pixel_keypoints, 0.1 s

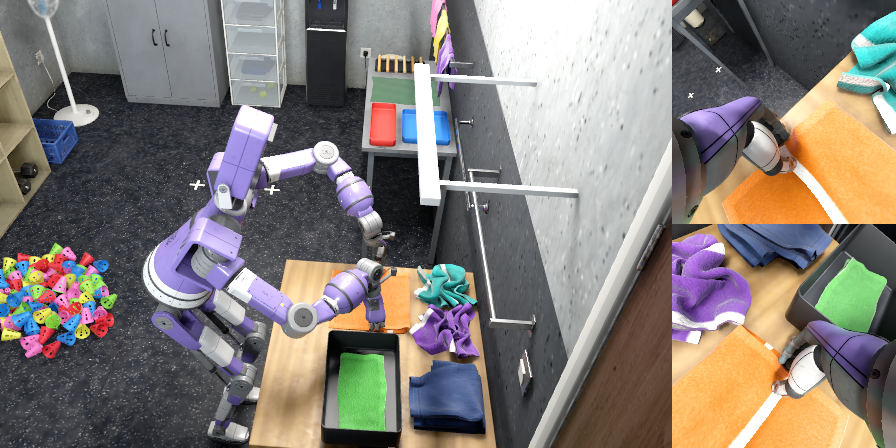R 145 318 2019, 6 39 92, 12 91 -39, 30, tips 15 24 125, 21 69 125, 4 69 126, -12 69 122. L 159 162 2199, -4 97 26, -31 24 -92, 30, tips 15 -24 124, 21 -69 125, 4 -69 125, -12 -69 121. Base. Camera 2391, 2 -75 -66

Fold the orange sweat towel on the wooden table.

R541624497540629496542645498t500500500i500501500m500499500r500500500 L543514501540562503543558498t500500500i500500500m500500500r500500500 B500500500
